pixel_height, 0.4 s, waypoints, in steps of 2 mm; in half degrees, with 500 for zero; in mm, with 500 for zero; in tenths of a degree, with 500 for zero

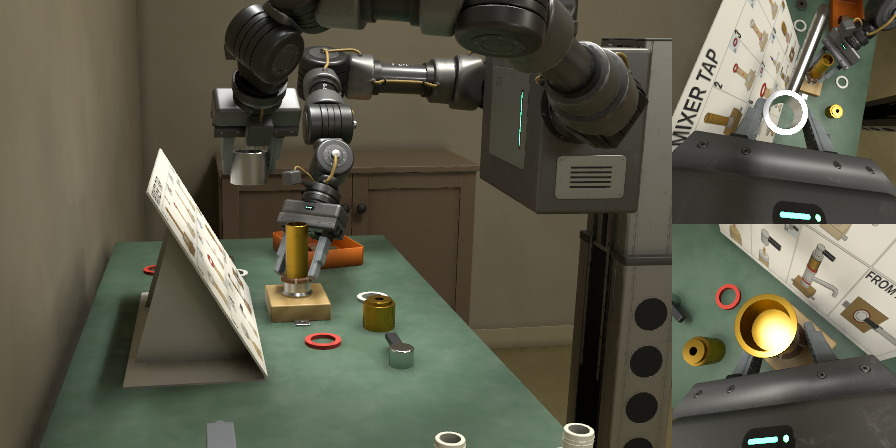R -62 388 1362, -27 79 -55, -90 0 44, 54. L -119 175 1151, -16 79 59, 97 0 25, 51. Base. Camera 1281, 0 22 98, 100 -1 0

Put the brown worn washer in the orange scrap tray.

R296250463500500500490 L248162553500500500490 B500500500
